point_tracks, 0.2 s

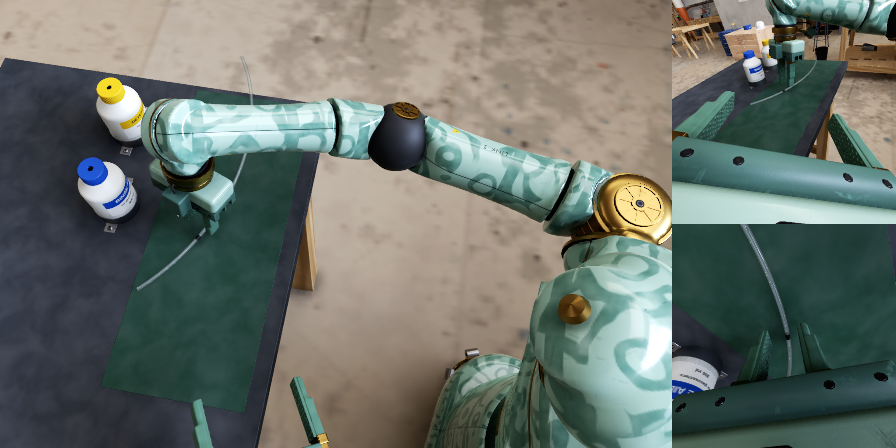R -208 -7 877, -8 51 85, 85 48 -20, 32. L -99 204 660, -35 -76 54, 89 -9 45, 110. Camera 1689, 1 -40 -92
0: (189.1, 172.6, 0.775)
1: (186.0, 210.5, 0.883)
2: (213.2, 226.7, 0.872)
10: (280.3, 506.7, 0.595)
11: (300.6, 387.2, 0.689)
12: (192.9, 413.1, 0.631)

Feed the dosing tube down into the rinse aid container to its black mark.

0: (190.6, 173.5, 0.778)
1: (187.3, 211.2, 0.885)
2: (214.5, 227.4, 0.875)
10: (280.5, 506.6, 0.595)
11: (300.8, 387.1, 0.689)
12: (193.1, 412.9, 0.631)
